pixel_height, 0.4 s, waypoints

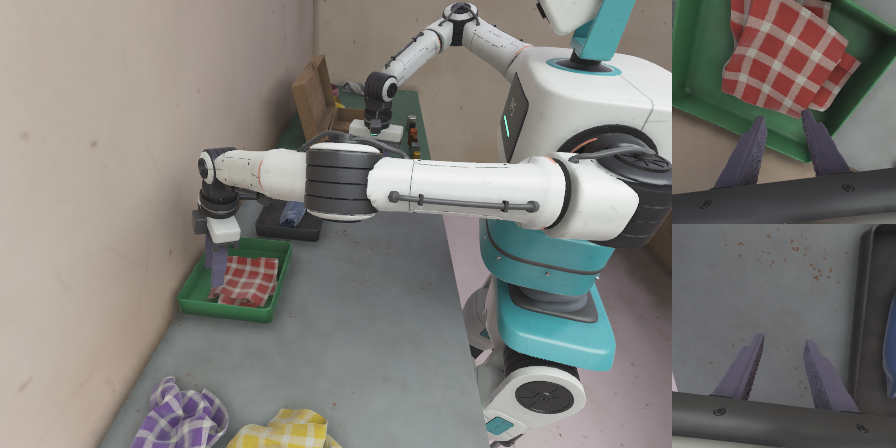R 116 512 906, 0 100 0, -96 0 29, 50. L -234 559 589, -20 98 2, 46 11 -88, 44. Base. Camera 624, 2 58 81, 100 -4 0

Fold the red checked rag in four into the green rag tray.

R369182113500501500500 L213272059494529498500 B500500500
